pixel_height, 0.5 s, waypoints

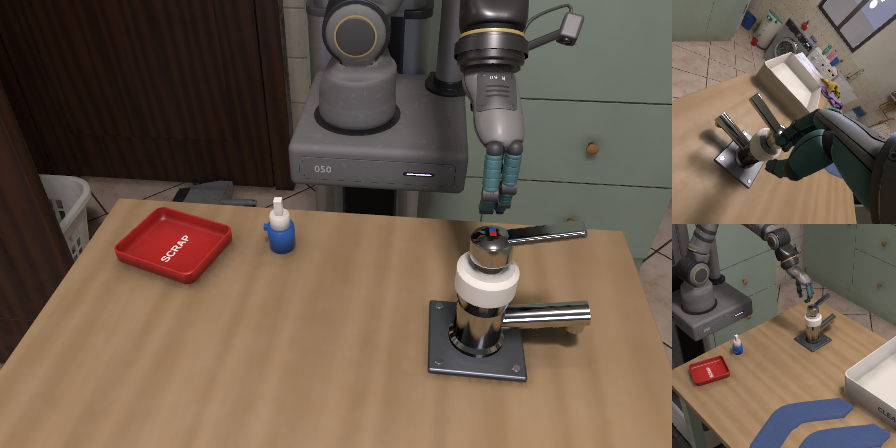R 144 348 470, 2 100 -1, -14 0 -99, 22, tips 13 22 105, 18 57 105, 4 57 106. Camera 516, -2 63 77, 100 3 0

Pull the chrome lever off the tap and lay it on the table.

R499191186500500501530t500483500i500517500m500516500
